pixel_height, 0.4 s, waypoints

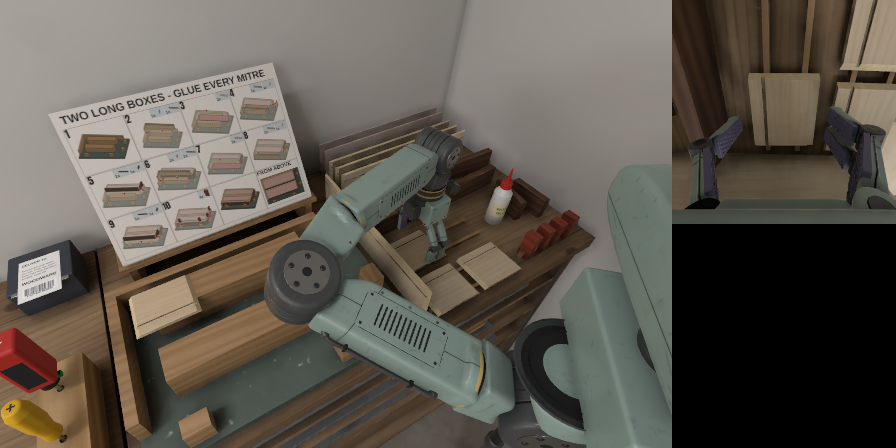R 180 642 573, 0 100 0, 52 0 -86, 101. Base. Camera 693, -1 71 70, 100 1 0

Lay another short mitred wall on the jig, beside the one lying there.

R414249018500500500500 B500500500
